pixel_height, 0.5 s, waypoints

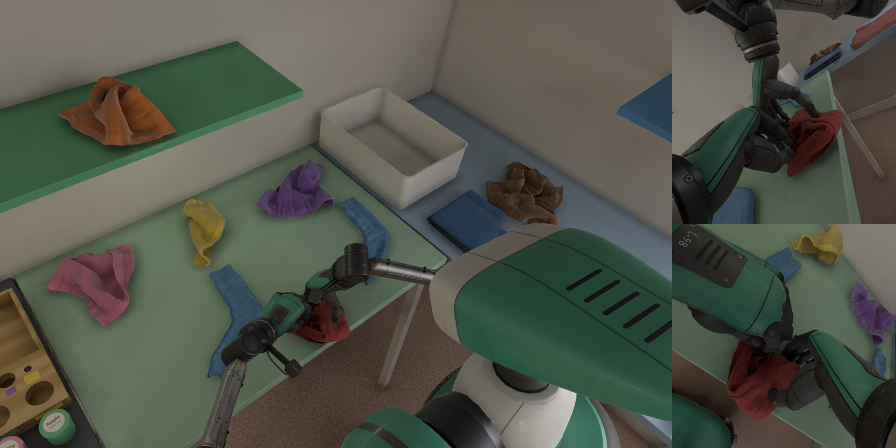R 63 989 658, 18 97 -18, -69 25 68, 54, tips 15 13 124, 21 81 125, 4 82 125, -13 82 122, -27 84 109. L 9 986 633, 27 86 43, -44 51 -74, 3, tips 15 -38 124, 21 -56 126, 4 -56 126, -13 -57 122, -28 -59 109. Base. Camera 1015, 6 72 69, 100 -9 0

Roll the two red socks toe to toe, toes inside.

R324310025500500500484t500514499i500492500m500497500r500493500l500493500 L301317029500500500501t500501500i500501500m500500500r500500500l500500500 B500500500
